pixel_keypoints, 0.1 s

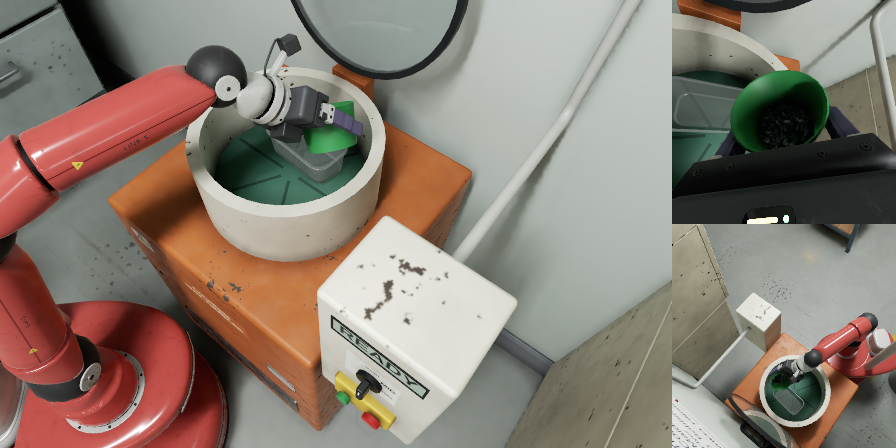R -5 -153 771, 67 16 73, 73 7 -68, 86. Camera 1474, 1 -53 -85

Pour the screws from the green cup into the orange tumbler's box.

R441328520475369513517361524
